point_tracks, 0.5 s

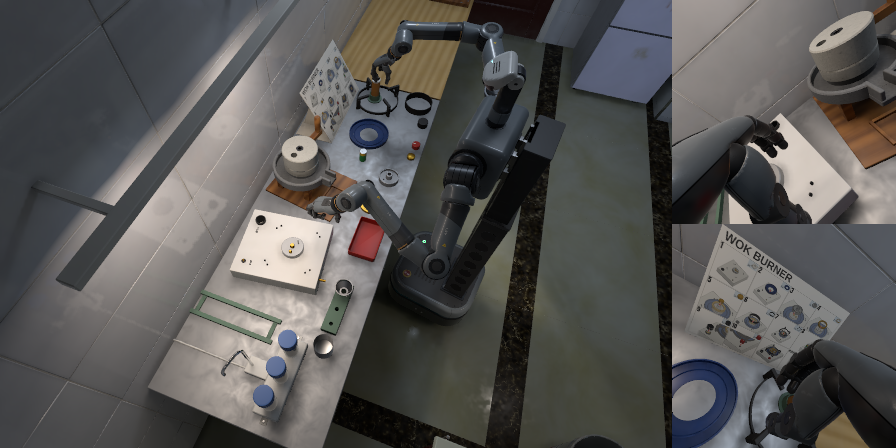R 210 -664 1855, 13 60 79, -80 -41 44, 35, tips 17 21 123, 26 73 125, 6 73 125, -13 40 67. L -40 -32 1505, -1 51 86, 93 33 -18, 80, tips 17 2 123, 28 -95 125, 6 -95 125, -13 -40 66. Base. Camera 2293, 0 -53 -85
0: (379.7, 54.6, 1.760)
1: (385.8, 80.4, 1.843)
2: (375.6, 77.3, 1.867)
3: (0.017, 0.021, 0.123)
4: (0.026, 0.073, 0.125)
5: (0.006, 0.073, 0.125)
6: (-0.013, 0.040, 0.067)
10: (324.1, 196.2, 1.402)
11: (336.8, 218.9, 1.496)
12: (312.2, 210.2, 1.514)
13: (0.017, 0.002, 0.123)
14: (0.028, -0.095, 0.125)
15: (0.006, -0.095, 0.125)
16: (-0.013, -0.040, 0.066)
base: (0.000, 0.000, 0.000)

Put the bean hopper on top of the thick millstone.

0: (379.6, 54.6, 1.761)
1: (385.8, 80.4, 1.843)
2: (375.5, 77.3, 1.868)
3: (0.016, 0.021, 0.123)
4: (0.025, 0.073, 0.125)
6: (-0.013, 0.040, 0.066)
10: (333.5, 235.9, 1.369)
11: (345.5, 258.2, 1.458)
12: (321.6, 246.4, 1.483)
16: (-0.013, -0.040, 0.067)
base: (0.000, 0.000, 0.001)
